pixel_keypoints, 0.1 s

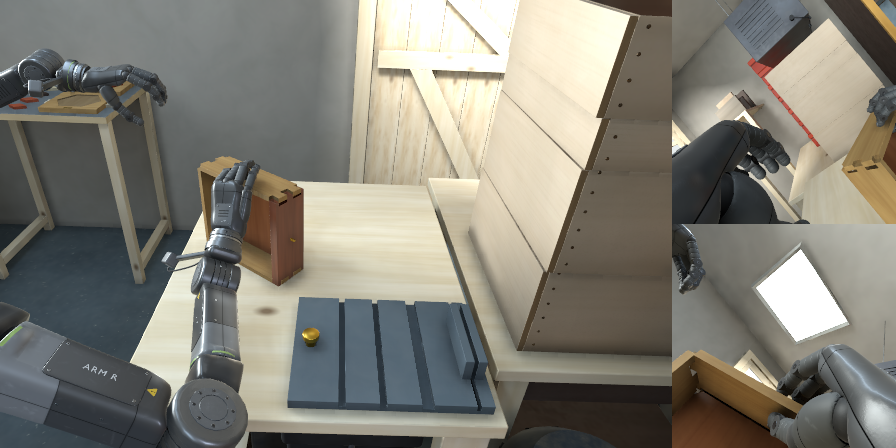R -190 -84 961, 23 -46 86, -8 -89 -45, 4, tips 17 41 123, 22 60 123, 3 58 120, -12 81 122, -28 83 109. L -405 -246 1029, 64 63 44, -77 54 34, 56, tips 15 -11 124, 21 -82 125, 4 -82 125, -13 -83 122, -28 -85 109. Base. Camera 642, 4 -85 -53

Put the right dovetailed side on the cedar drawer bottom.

R380480504407444501405433503t503529485i499486494m502490494r500500500l500500500 L266265500303344499323314501t500500500i500500500m500501500r500500500l500501500 B500500500
